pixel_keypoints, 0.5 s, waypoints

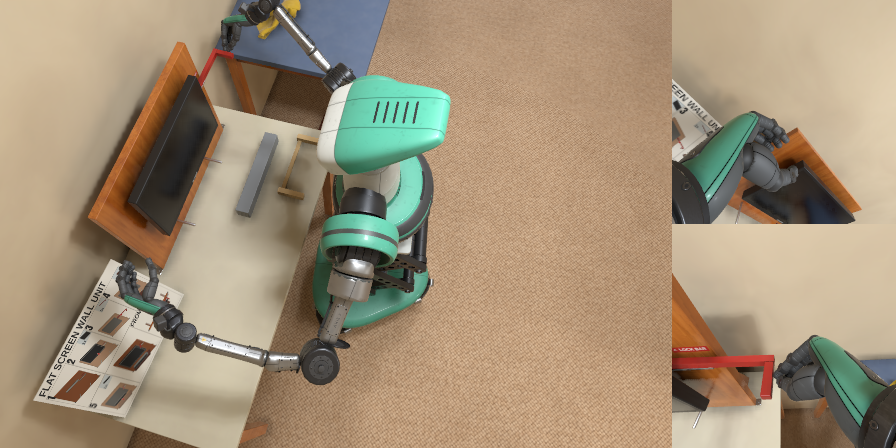R -371 -600 1579, -34 77 54, -83 -52 22, 0, tips 15 45 123, 22 50 125, 4 49 124, -13 51 122, -27 53 109. L -493 101 1150, -15 -94 32, 99 -16 1, 38, tips 15 -20 124, 21 -73 125, 4 -73 126, -13 -73 122, -27 -75 109. Base. Camera 2302, -2 -36 -93

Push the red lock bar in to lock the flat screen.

R390211481385266481380261482t504528485i497481491m501493497r500500500l500500500 L303631500315556500290563500t500500500i500500500m500500500r500500500l500501500 B500500500
